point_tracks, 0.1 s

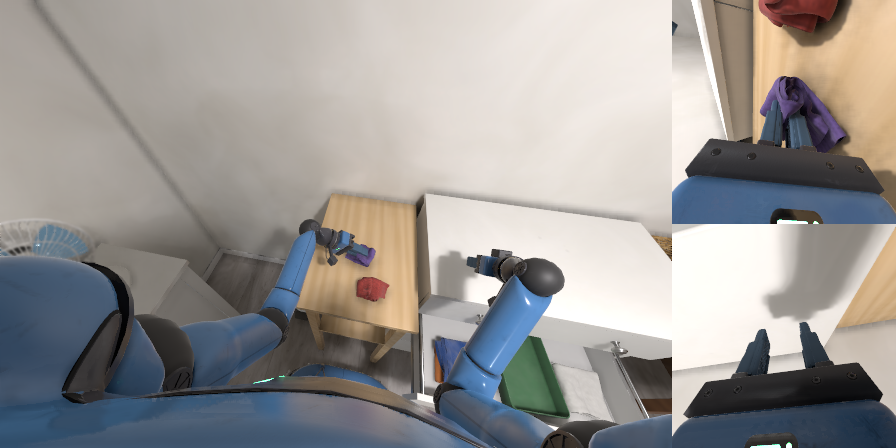R 430 117 669, 12 5 99, -98 -16 13, 44. L 102 108 837, 84 39 38, -53 42 73, 12. Base. Head 11 52. Camera 1054, 0 -62 -78
0: (504.3, 268.2, 0.550)
1: (490.4, 264.3, 0.665)
2: (467.8, 260.3, 0.673)
10: (335.5, 240.4, 0.791)
11: (359.7, 253.4, 0.848)
12: (365.0, 250.6, 0.825)
base: (0.000, 0.000, 0.000)
head: (0.200, 0.900)

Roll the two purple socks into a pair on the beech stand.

10: (335.4, 239.3, 0.792)
11: (359.8, 252.8, 0.847)
12: (364.4, 250.5, 0.827)
